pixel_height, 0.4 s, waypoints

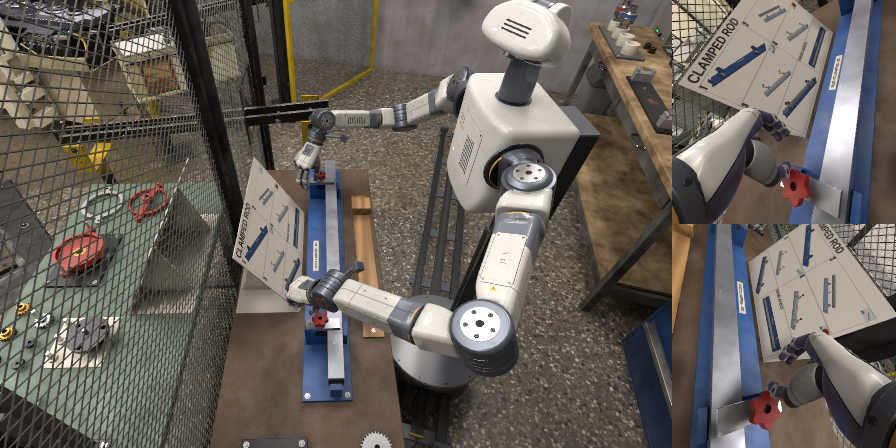R -87 878 1061, 1 100 0, -57 0 -82, 38, tips 21 26 124, 23 79 125, 6 80 125, -10 40 66, -21 40 59. L -66 876 541, 0 100 0, 70 0 -71, 37, tips 5 -27 121, 24 -79 126, 6 -79 125, -10 -40 66, -22 -39 60. Base. Camera 985, 0 72 69, 100 -1 0

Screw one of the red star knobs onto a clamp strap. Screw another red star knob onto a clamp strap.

R315176105500491501516t489483500i500500500m500500500r500500500l500500500 L317310107500490499510t517511503i500500500m500500500r500500500l500500500 B500500500
